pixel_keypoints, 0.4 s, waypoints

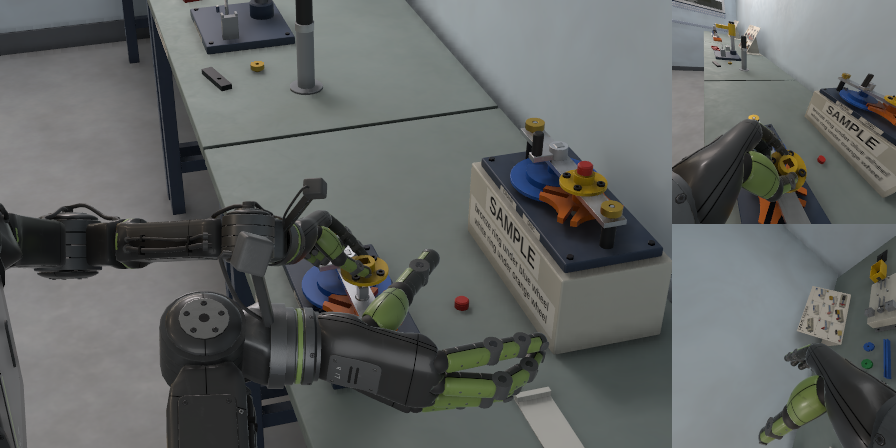R 114 64 899, 75 -40 53, 65 57 -50, 96, tips 15 -12 123, 21 106 124, 4 106 125, -13 107 122, -28 104 102. L 35 52 1574, 74 53 42, 8 55 -83, 14, tips 15 -26 124, 16 -65 125, 7 -45 63, -11 -43 56, -22 -42 51. Base. Camera 1027, -1 -84 -54

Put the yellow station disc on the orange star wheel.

R532723500 L459489502523562505522550498t502480494i502519493r500500500l501500500 B500500500
